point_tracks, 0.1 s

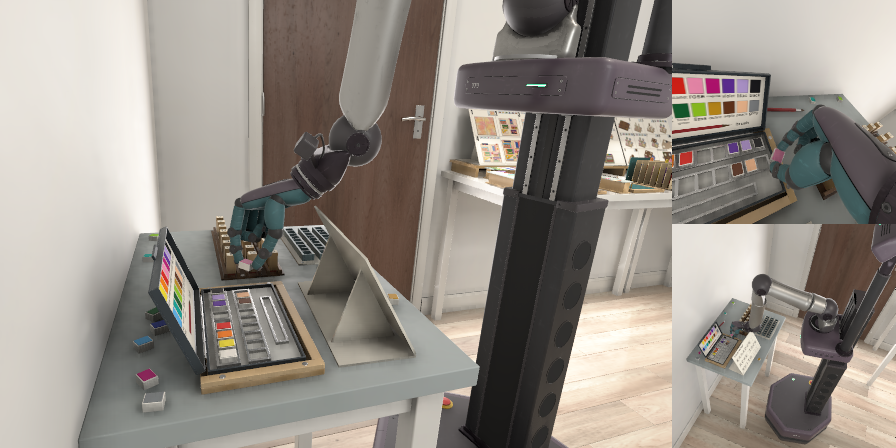R -132 50 638, -25 97 2, -92 -24 30, 8, tips 15 30 125, 16 61 125, 6 44 72, -10 40 64, -21 39 58. Base. Camera 300, 5 -96 -28
0: (266.4, 179.0, 0.636)
1: (255.0, 258.9, 0.634)
2: (239.1, 254.1, 0.642)
3: (0.015, 0.030, 0.125)
4: (0.016, 0.061, 0.125)
5: (0.006, 0.044, 0.072)
6: (-0.010, 0.040, 0.064)
7: (-0.021, 0.039, 0.058)
base: (0.000, 0.000, 0.000)

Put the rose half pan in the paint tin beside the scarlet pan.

0: (247.7, 194.3, 0.596)
1: (242.5, 280.7, 0.588)
2: (224.5, 278.1, 0.586)
3: (0.015, 0.032, 0.124)
4: (0.016, 0.059, 0.125)
5: (0.006, 0.043, 0.072)
